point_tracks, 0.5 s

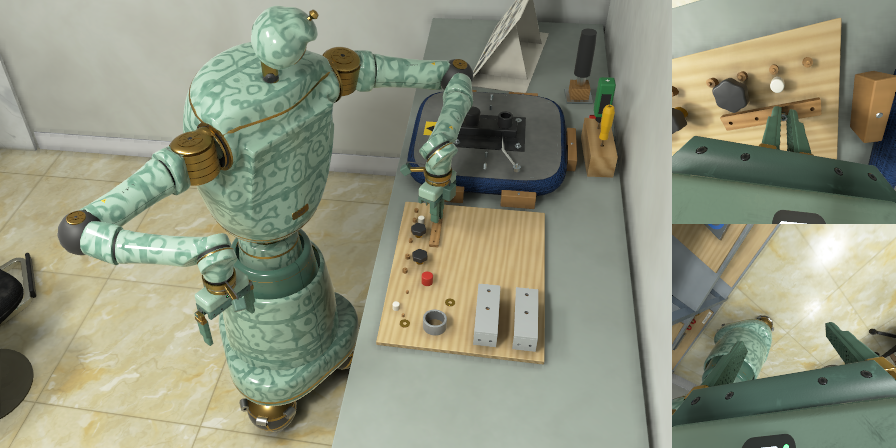R -232 216 1682, 5 75 66, -68 51 -52, 110. L 263 -21 2014, 6 75 66, 59 -56 59, 10. Base. Camera 1367, -6 -75 -66
0: (220.1, 283.8, 1.602)
1: (250.6, 305.0, 1.716)
2: (205.5, 339.6, 1.648)
10: (436.8, 178.5, 1.936)
11: (438.6, 211.7, 2.023)
12: (432.8, 218.0, 2.006)
base: (0.000, 0.000, 0.000)

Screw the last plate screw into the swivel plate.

0: (220.1, 283.8, 1.602)
1: (250.6, 305.0, 1.716)
2: (205.5, 339.5, 1.648)
10: (440.5, 160.7, 1.915)
11: (441.8, 195.3, 2.001)
12: (436.7, 201.1, 1.985)
